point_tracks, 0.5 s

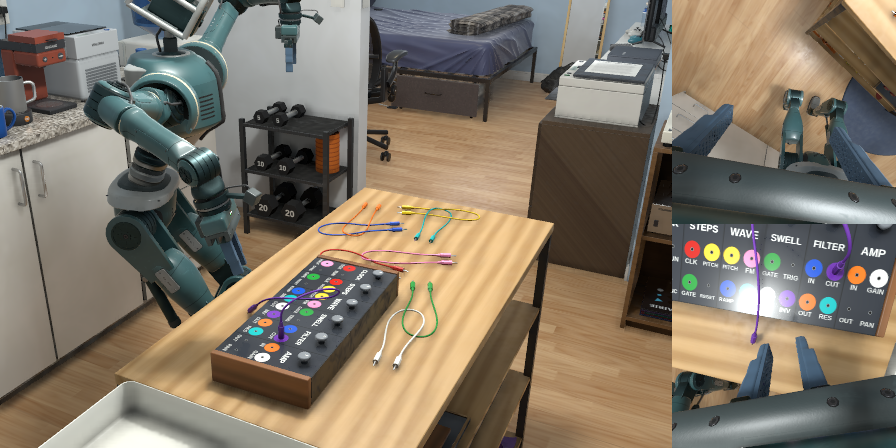R -191 78 1438, 30 88 38, -4 41 -91, 28. L -136 -488 2246, 0 91 41, -4 41 -91, 110. Base. Camera 1621, 1 -91 -41
0: (215.3, 208.7, 1.393)
1: (239.4, 257.6, 1.460)
2: (235.4, 268.7, 1.417)
10: (289.4, 22.6, 2.197)
11: (288.3, 67.5, 2.186)
12: (292.1, 58.6, 2.305)
base: (0.000, 0.000, 0.000)

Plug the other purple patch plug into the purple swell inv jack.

0: (233.7, 225.6, 1.444)
1: (226.0, 274.6, 1.509)
2: (229.2, 285.6, 1.467)
10: (289.5, 22.7, 2.197)
11: (288.3, 67.5, 2.186)
12: (292.2, 58.6, 2.305)
